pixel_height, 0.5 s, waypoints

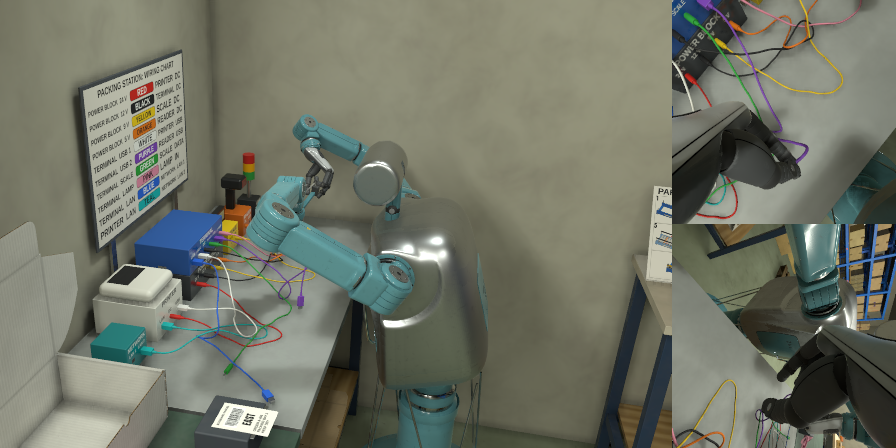R -38 760 2008, -31 82 -49, 85 0 -53, 15, tips 15 26 124, 15 68 125, 6 44 74. L -40 835 1690, 61 78 -12, 70 -60 -37, 0, tips 15 -40 125, 17 -50 125, 7 -45 63. Base. Camera 974, 2 40 92, 100 -4 0

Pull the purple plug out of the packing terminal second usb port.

R313192215500500500501t500500500i500499500m500500500 L316280051493498486500t501485495i502514494m500500500 B500500500
